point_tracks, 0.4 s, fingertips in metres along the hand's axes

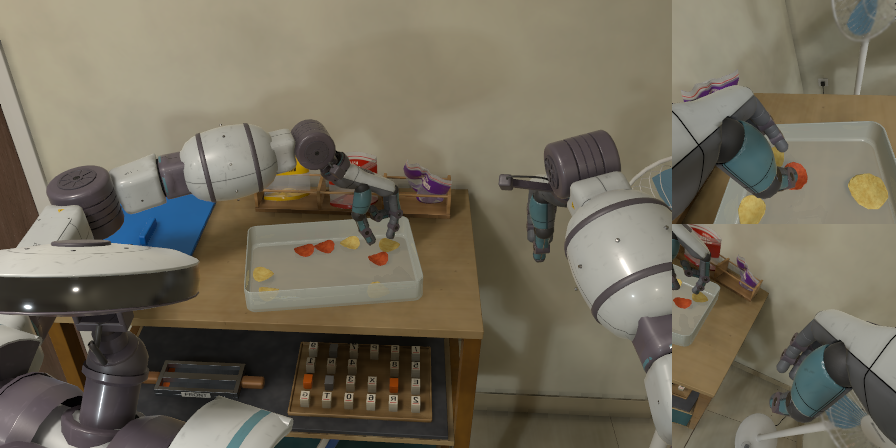R 347 31 1180, 3 82 58, 18 -57 80, 31, tips 22 32 153, 30 84 155, 6 83 154. L 94 20 1481, 14 93 35, -88 28 -38, 13, tips 21 -35 153, 23 -81 155, 9 -54 92. Camera 947, -4 -82 -58
0: (548.4, 181.0, 1.111)
1: (539.2, 249.9, 1.160)
2: (537.6, 232.3, 1.200)
3 thumb: (0.022, 0.032, 0.153)
4 index: (0.030, 0.084, 0.155)
5 middle: (0.006, 0.083, 0.154)
10: (372.5, 179.3, 1.438)
11: (372.5, 234.6, 1.475)
12: (385.6, 230.3, 1.487)
13 thumb: (0.021, -0.035, 0.153)
14 index: (0.023, -0.081, 0.155)
15 middle: (0.009, -0.054, 0.092)

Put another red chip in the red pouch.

0: (548.5, 181.0, 1.110)
1: (539.2, 249.9, 1.159)
2: (537.6, 232.3, 1.200)
3 thumb: (0.022, 0.033, 0.153)
10: (378.5, 185.6, 1.423)
11: (371.3, 237.3, 1.477)
12: (385.1, 234.0, 1.488)
